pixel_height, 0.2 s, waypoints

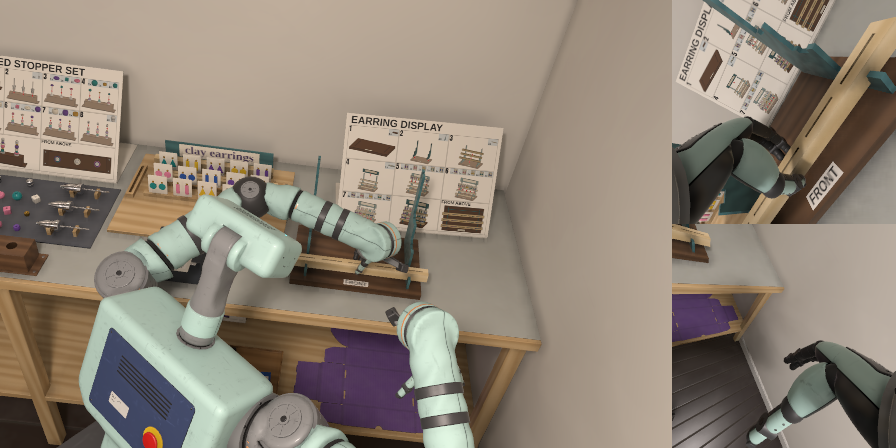R 257 894 614, -25 96 -9, 91 26 32, 81, tips 13 -10 103, 18 89 104, 3 90 105. L 174 1032 1056, -22 97 5, -11 2 -99, 30, tips 13 -18 104, 17 -60 105, 4 -61 105. Base. Camera 1089, 7 65 76, 99 -11 0

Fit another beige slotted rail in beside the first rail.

R424391195500500500500 L358262063500499499500t500500500i500500500m500500500 B500500500
